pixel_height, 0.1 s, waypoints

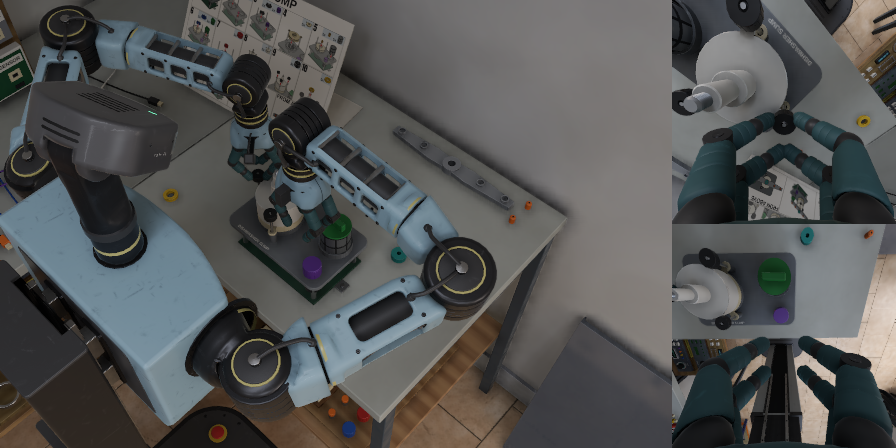R -54 970 717, 0 100 0, 73 0 -69, 29, tips 18 -22 131, 19 23 131, -19 23 131, -19 -23 131. L -152 1063 915, 0 100 0, -100 0 1, 15, tips 19 16 130, 19 -16 130, -19 -4 126, -19 5 126. Base. Camera 1230, 0 81 59, 100 0 0

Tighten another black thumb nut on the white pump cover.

R304220259500500500499t500500500i500500500m500500500r500500500 L257166167500499500485t499490496i500515493m500507494r500494494 B500500500
